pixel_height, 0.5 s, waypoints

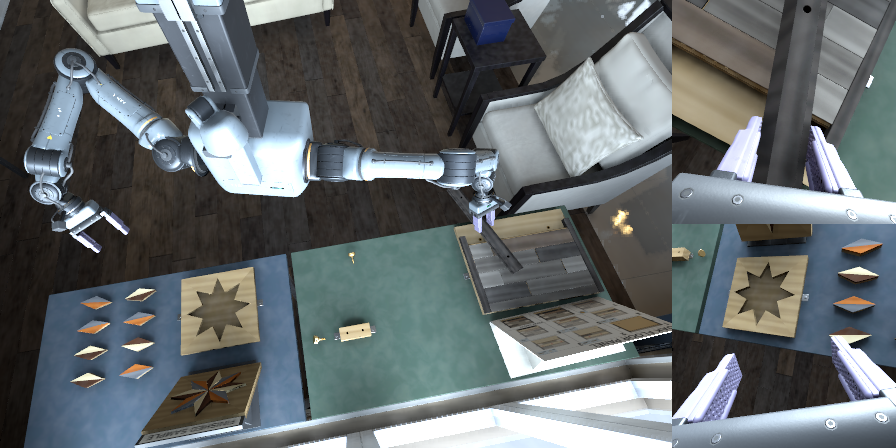R -735 989 404, 42 82 -39, -85 20 -48, 94. L 517 1233 538, 24 87 -44, -88 -1 -48, 47. Base. Camera 1331, -3 91 41, 100 4 0

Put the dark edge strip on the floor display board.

R110238342 L501219103500433500490 B500500500
